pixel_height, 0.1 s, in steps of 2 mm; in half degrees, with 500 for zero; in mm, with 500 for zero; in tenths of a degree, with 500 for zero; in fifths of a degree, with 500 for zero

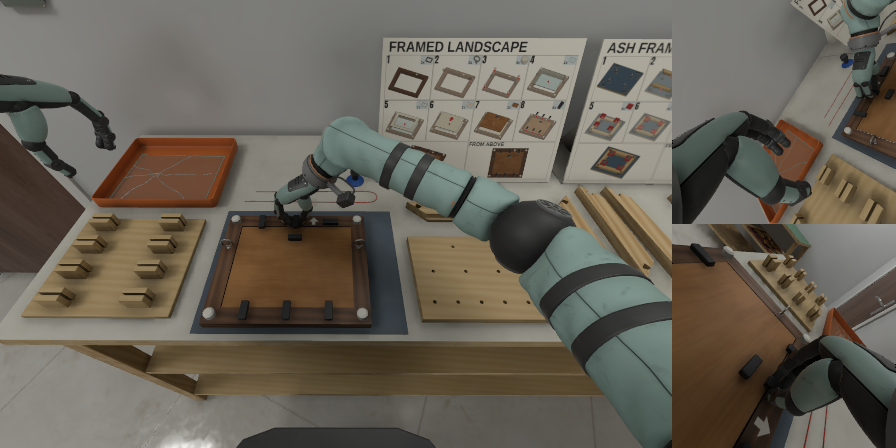R -81 448 374, 0 100 -1, -100 0 -1, 7, tips 12 30 104, 18 49 105, 4 50 105. L -318 228 301, 0 100 1, -30 1 -95, 44, tips 12 -11 104, 18 -68 105, 3 -68 105. Base. Head 0 41. Camera 1330, 0 77 63, 100 0 0

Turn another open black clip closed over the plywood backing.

R295220441500500500493t502516493i499491496m500494497 L086154551500500500499i500500500m500500500 B500500500
